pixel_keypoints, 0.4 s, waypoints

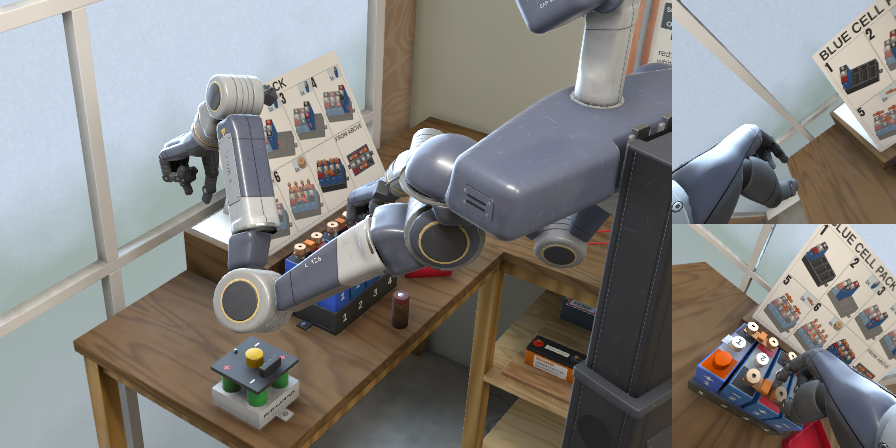R 58 24 1761, -1 85 52, -80 -32 51, 0, tips 4 37 124, 27 56 125, 7 45 70, -10 42 62, -21 41 56. L -231 -54 1542, -1 85 52, 78 34 -52, 14, tips 15 -26 125, 15 -67 125, 6 -44 74, -10 -40 66, -22 -39 59. Base. Camera 1085, 1 -85 -52

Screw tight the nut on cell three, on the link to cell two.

R531435499534520499525515499t513507497i493492495m500500499r500500500l500500500 L356353500369455499353444501t500500500i500500500m500500500r500500500l500500499 B500500500
